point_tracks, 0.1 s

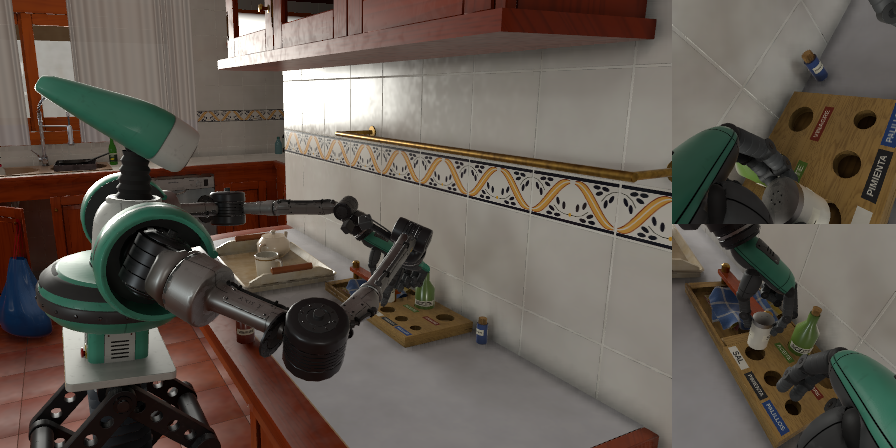R 123 152 1245, -27 86 43, 43 -29 85, 69, tips 15 5 124, 24 89 126, 7 89 125, -10 41 66, -22 39 59. L 134 152 1453, 4 97 22, -98 0 18, 30, tips 15 -24 124, 24 -68 125, 6 -69 125, -10 -43 56, -22 -42 51. Base. Camera 591, -1 -97 -23
0: (408.4, 245.8, 1.193)
1: (383.4, 299.5, 1.207)
2: (397.4, 283.6, 1.283)
3: (0.015, 0.005, 0.124)
4: (0.024, 0.089, 0.126)
5: (0.007, 0.089, 0.125)
6: (-0.010, 0.041, 0.066)
7: (-0.022, 0.039, 0.059)
10: (385.6, 236.8, 1.426)
11: (377.0, 281.5, 1.457)
12: (396.3, 281.8, 1.448)
13: (0.015, -0.024, 0.124)
14: (0.024, -0.068, 0.125)
15: (0.006, -0.069, 0.125)
16: (-0.010, -0.043, 0.056)
17: (-0.022, -0.042, 0.051)
base: (0.000, 0.000, 0.000)

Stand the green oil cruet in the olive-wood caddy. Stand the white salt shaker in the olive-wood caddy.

0: (405.0, 247.4, 1.189)
1: (381.2, 302.2, 1.198)
2: (392.1, 285.6, 1.277)
6: (-0.010, 0.041, 0.065)
10: (385.6, 240.8, 1.429)
11: (379.9, 285.3, 1.459)
12: (393.5, 285.6, 1.452)
13: (0.017, -0.049, 0.117)
14: (0.022, -0.055, 0.121)
15: (0.006, -0.057, 0.121)
16: (-0.010, -0.042, 0.056)
17: (-0.021, -0.041, 0.052)
